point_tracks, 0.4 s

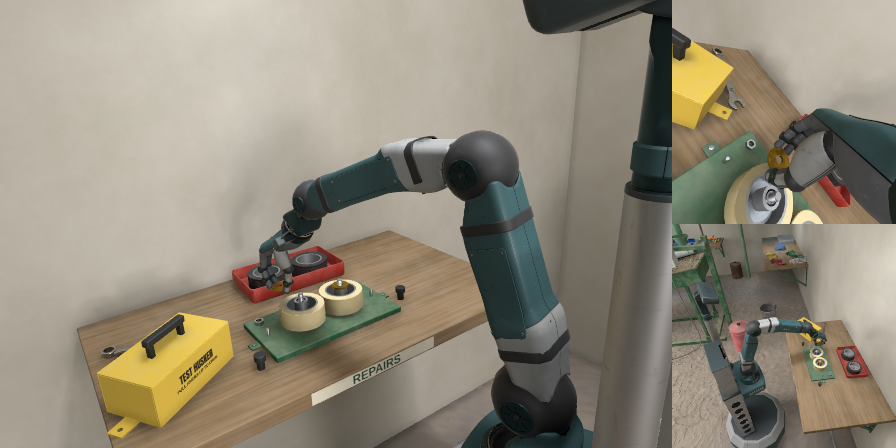R -123 130 1070, 6 94 34, -72 -20 67, 30, tips 15 24 124, 25 68 125, 6 69 125. Base. Camera 1434, -7 -94 -34
0: (272.1, 231.7, 1.029)
1: (285.6, 286.8, 1.053)
2: (270.7, 280.3, 1.087)
3: (0.015, 0.024, 0.124)
4: (0.025, 0.068, 0.125)
5: (0.006, 0.069, 0.125)
base: (0.000, 0.000, 0.000)

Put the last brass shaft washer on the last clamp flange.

0: (292.4, 234.4, 1.030)
1: (303.1, 288.6, 1.058)
2: (292.8, 283.8, 1.083)
3: (0.016, 0.038, 0.121)
4: (0.023, 0.061, 0.123)
5: (0.006, 0.063, 0.123)
